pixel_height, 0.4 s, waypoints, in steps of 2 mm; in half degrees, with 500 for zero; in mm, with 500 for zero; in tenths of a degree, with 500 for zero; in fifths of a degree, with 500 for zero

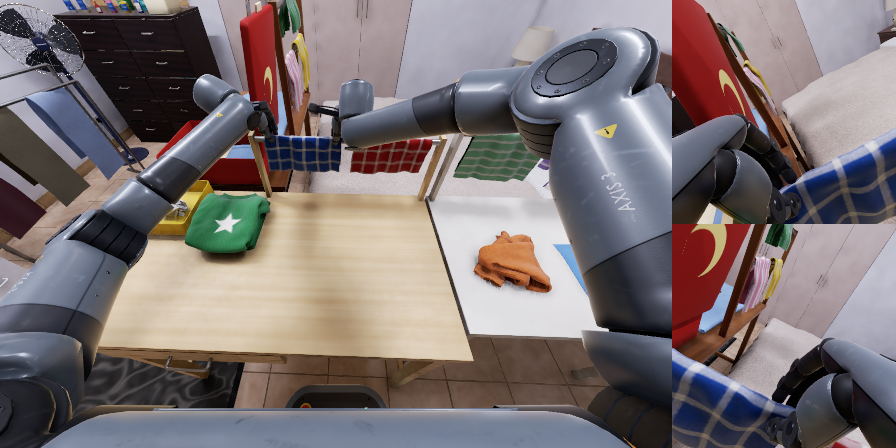R 0 368 656, -19 96 21, 9 -20 98, 15, tips 17 33 123, 25 63 124, 6 66 124, -14 65 121. L -197 364 664, 21 96 20, 0 21 -98, 10, tips 17 -33 123, 25 -58 124, 6 -61 124, -14 -61 121. Base. Head 0 50. Camera 1400, 0 77 64, 100 0 0

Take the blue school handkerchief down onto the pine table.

R335137515500500500511t500492500i501506500m500503500r500504500 L271135517500500500516t500509501i501489500m500493500r499492500 B500500500
